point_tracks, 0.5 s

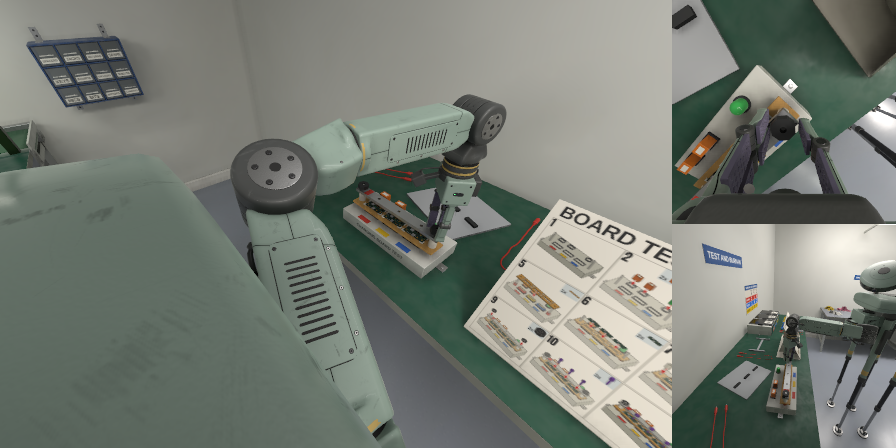R 238 8 615, 1 75 66, -13 65 -75, 38. Base. Head 52 41. Camera 536, 0 -75 -66
0: (452.9, 182.0, 0.537)
1: (436.1, 218.4, 0.637)
2: (440.1, 235.0, 0.594)
base: (0.000, 0.000, 0.000)
head: (0.900, 0.720)

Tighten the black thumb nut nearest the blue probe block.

0: (453.0, 182.1, 0.536)
1: (437.3, 223.7, 0.623)
2: (438.8, 229.4, 0.608)
